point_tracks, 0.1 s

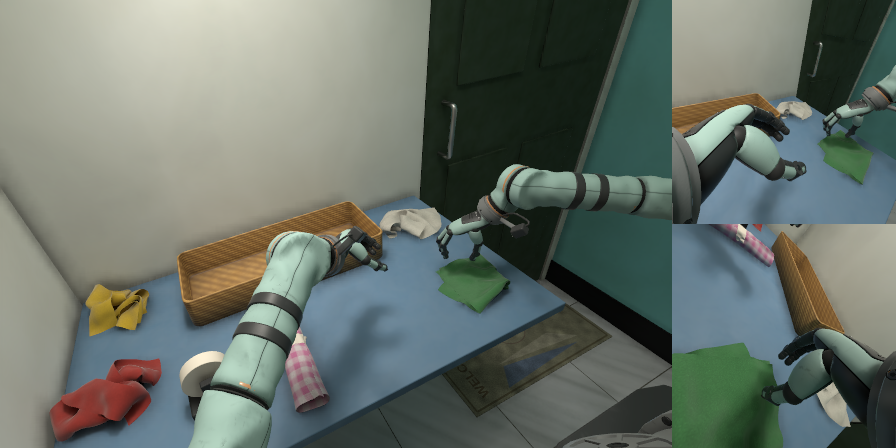R 278 70 799, 8 83 55, -95 -11 30, 44, tips 13 11 104, 18 67 105, 3 67 105. L 77 60 652, 81 41 43, 17 53 -83, 43, tips 12 -11 104, 18 -67 105, 3 -67 105. Base. Camera 1370, -8 -83 -56
0: (464.5, 208.8, 0.732)
1: (472.9, 255.8, 0.789)
2: (443.4, 252.0, 0.808)
3: (0.013, 0.011, 0.104)
4: (0.018, 0.067, 0.105)
5: (0.003, 0.067, 0.105)
10: (323.7, 229.6, 0.601)
11: (381.6, 266.6, 0.626)
12: (372.5, 245.6, 0.678)
13: (0.012, -0.011, 0.104)
14: (0.018, -0.067, 0.105)
15: (0.003, -0.067, 0.105)
base: (0.000, 0.000, 0.000)

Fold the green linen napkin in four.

0: (462.5, 217.1, 0.747)
1: (470.8, 262.8, 0.804)
2: (442.0, 258.3, 0.824)
3: (0.012, 0.011, 0.104)
10: (323.5, 229.7, 0.601)
11: (381.6, 266.7, 0.626)
12: (372.3, 245.6, 0.678)
15: (0.003, -0.068, 0.105)
